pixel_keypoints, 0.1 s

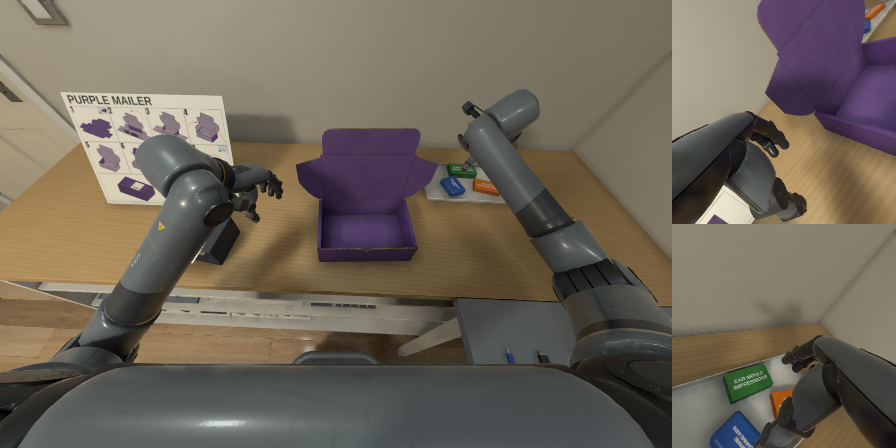R 420 -188 659, -6 48 88, 85 -44 30, 96, tips 17 -11 123, 29 104 124, 6 104 125, -18 105 121. L -165 -45 524, 0 55 83, -40 76 -50, 62, tips 17 -8 124, 27 -86 125, 6 -86 125, -16 -87 121. Base. Head 0 55. Camera 541, 0 -57 -82

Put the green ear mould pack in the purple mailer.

R664343551621399561653387533t500500500i500500500m500500500r500500500 L412411500418491496439451503t500500500i500500500m500501500r500500500 B500500500
